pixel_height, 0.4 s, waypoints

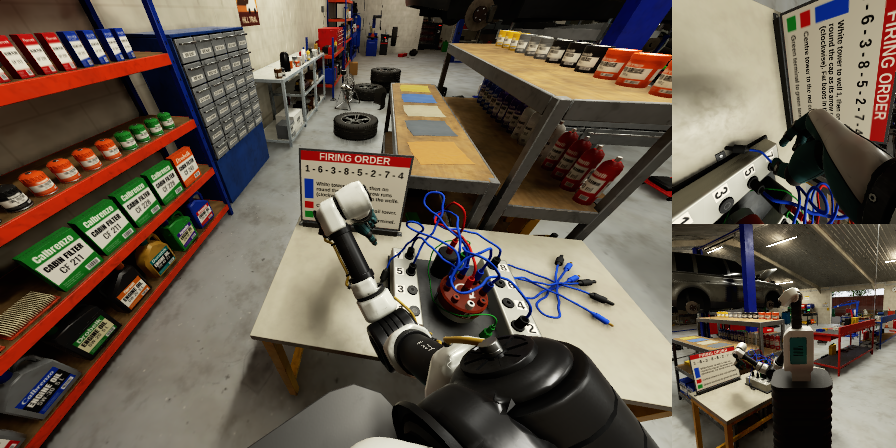R 110 522 503, 55 83 -11, -26 30 92, 11, tips 16 28 123, 16 64 124, 6 44 73, -10 41 65, -22 39 59. Base. Head -30 42. Camera 725, 0 67 74, 100 0 0

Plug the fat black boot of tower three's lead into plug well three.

R379263075473492513510t499494501i498508501m499500500r500500500l500500500 B500500500
